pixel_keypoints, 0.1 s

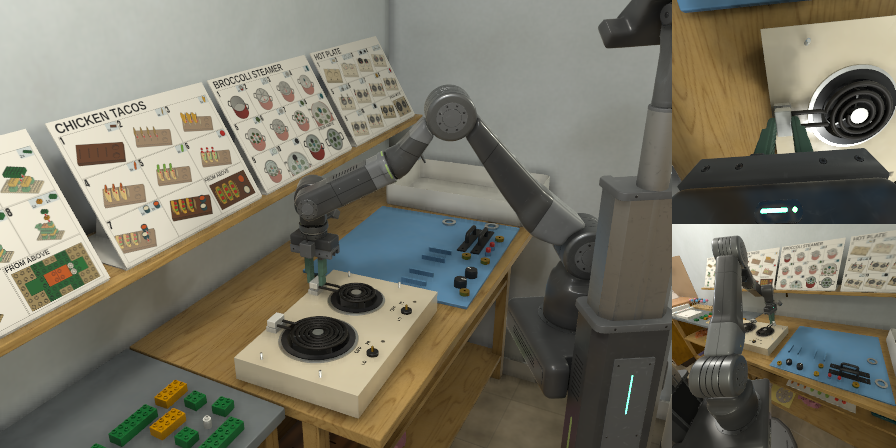R -48 135 1560, 3 92 39, 88 16 -44, 21. Base. Camera 830, -3 -92 -39

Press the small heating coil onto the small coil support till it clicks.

R477516501476581498483583504
